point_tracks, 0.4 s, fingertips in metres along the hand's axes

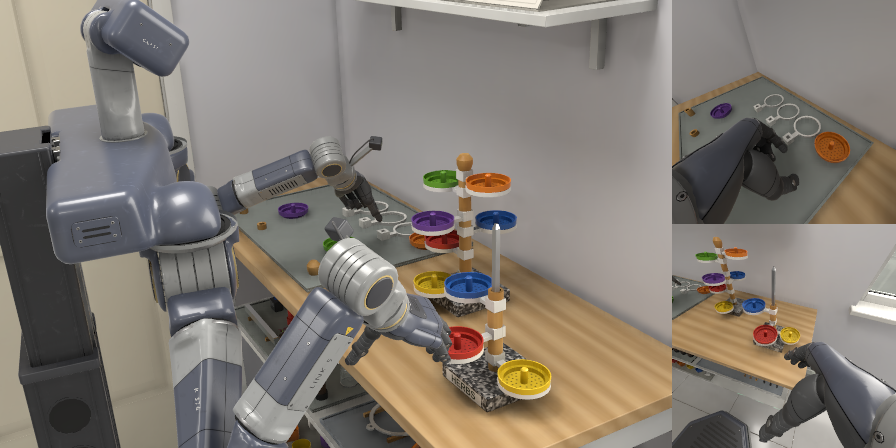R 76 170 1063, -22 67 71, 90 -14 41, 96, tips 15 -12 123, 21 106 124, 4 106 125, -13 107 122, -28 104 102. L 92 -28 1801, 53 77 36, 10 36 -93, 22, tips 15 -21 125, 16 -72 126, 6 -44 74, -10 -41 66, -22 -39 60. Base. Camera 1631, -7 -93 -37
0: (416.4, 294.3, 0.978)
1: (352.8, 356.6, 1.039)
2: (427.0, 339.1, 1.086)
3 thumb: (0.015, -0.012, 0.123)
4 index: (0.021, 0.106, 0.124)
5 middle: (0.004, 0.106, 0.125)
6 ring: (-0.013, 0.107, 0.122)
7 little: (-0.028, 0.104, 0.102)
10: (348.0, 169.7, 1.758)
11: (376.3, 214.2, 1.782)
12: (373.6, 207.9, 1.821)
13 thumb: (0.015, -0.021, 0.125)
14 index: (0.016, -0.072, 0.126)
15 middle: (0.006, -0.044, 0.074)
16 ring: (-0.010, -0.041, 0.066)
17 little: (-0.022, -0.039, 0.060)
base: (0.000, 0.000, 0.000)

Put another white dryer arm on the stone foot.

0: (416.5, 294.4, 0.978)
1: (352.8, 356.7, 1.039)
2: (427.1, 339.1, 1.086)
10: (349.7, 177.7, 1.830)
11: (377.5, 217.5, 1.869)
12: (370.2, 212.1, 1.906)
17 little: (-0.021, -0.039, 0.059)
